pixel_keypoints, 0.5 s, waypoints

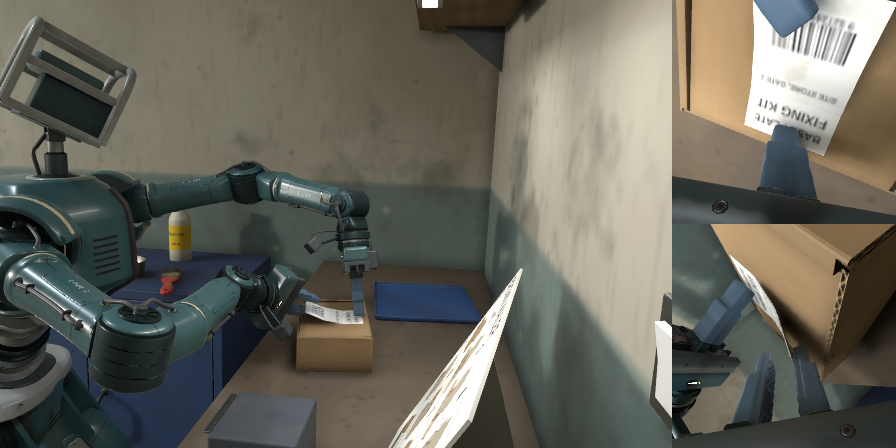R -53 155 1132, 58 23 78, -52 84 14, 18. L 45 168 1151, 8 99 -10, -3 11 99, 0. Base. Camera 1352, 3 -98 -18

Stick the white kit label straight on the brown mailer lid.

R418604489466606490456630490 L517541501521631501522631501 B500500500
